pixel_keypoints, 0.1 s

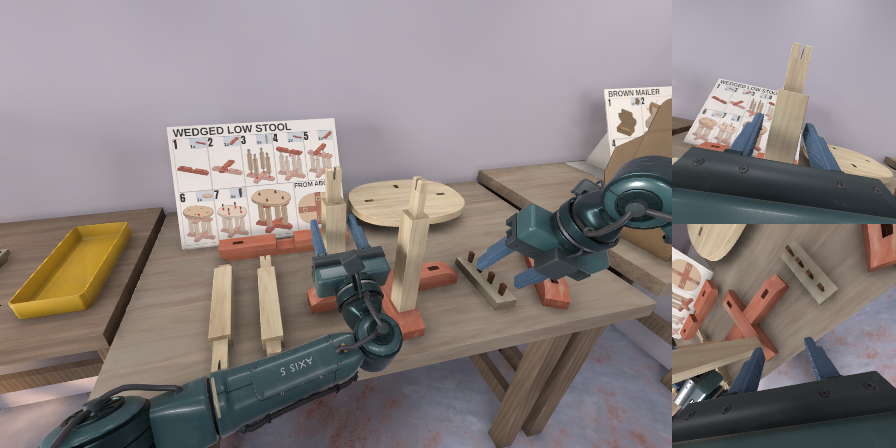R 260 73 503, -28 51 82, 90 44 3, 56. L -4 3 558, -27 -74 62, 96 -14 24, 56. Base. Camera 469, 0 -86 -51

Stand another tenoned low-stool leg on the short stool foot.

R731513500 L518589499518496500473505498 B500500500
